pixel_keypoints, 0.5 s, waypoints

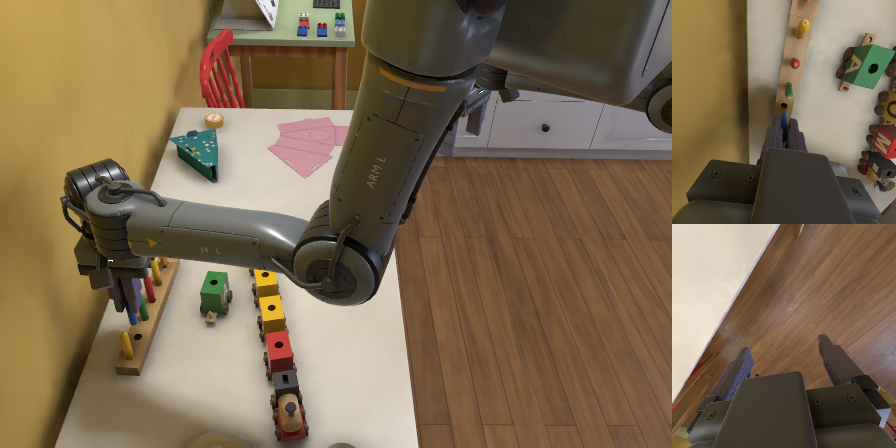R 241 -167 1212, -2 77 63, 64 -48 60, 94. L -314 116 945, -3 77 64, 100 5 -2, 11. Base. Camera 800, 2 -77 -64

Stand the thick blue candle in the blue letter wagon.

R632286500 L318445512339540511322538511 B500500500
